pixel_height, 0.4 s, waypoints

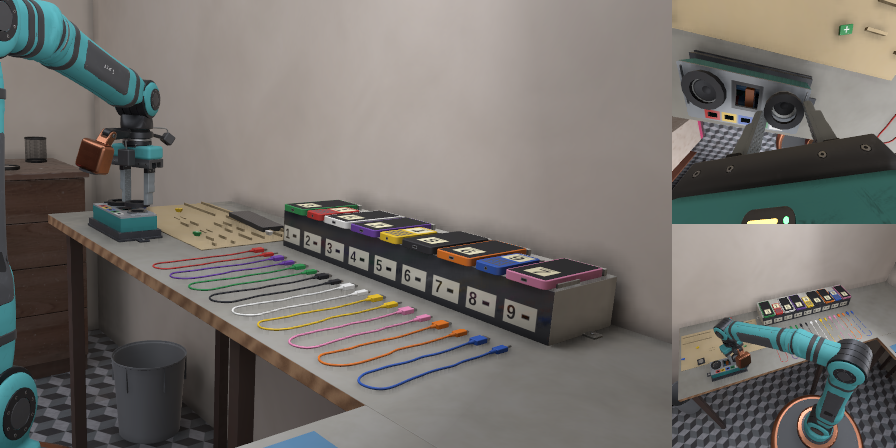R -438 274 1532, 0 100 -1, 90 0 -45, 54. Camera 360, 1 20 98, 100 -5 0

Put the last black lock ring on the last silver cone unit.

R137203072500514500492
